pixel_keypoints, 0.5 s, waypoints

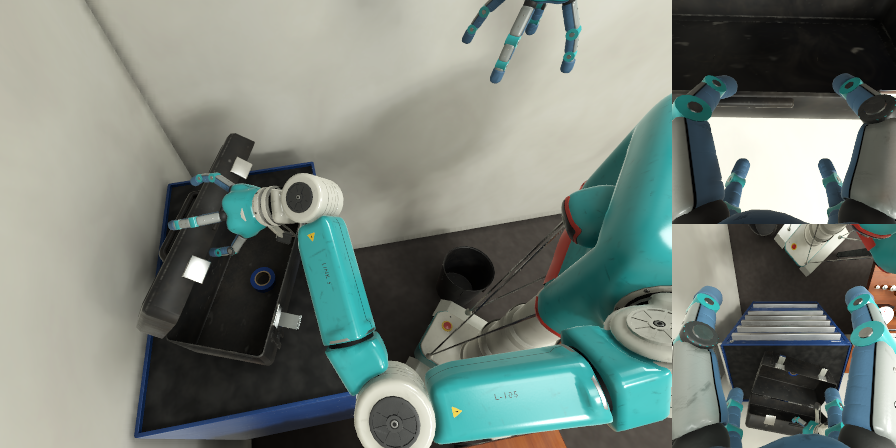R 263 -256 490, 4 54 84, -58 70 -43, 126, tips 0 -73 123, 72 0 123, 0 72 123, -72 0 123. L -221 -12 570, -88 10 46, 19 97 15, 108, tips 0 61 123, 59 0 123, 0 -61 123, -61 0 123. Camera 997, -4 -54 -84

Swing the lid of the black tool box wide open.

R719113500 L378449467341527477318411482t500500500i501500501m500500500r500500500
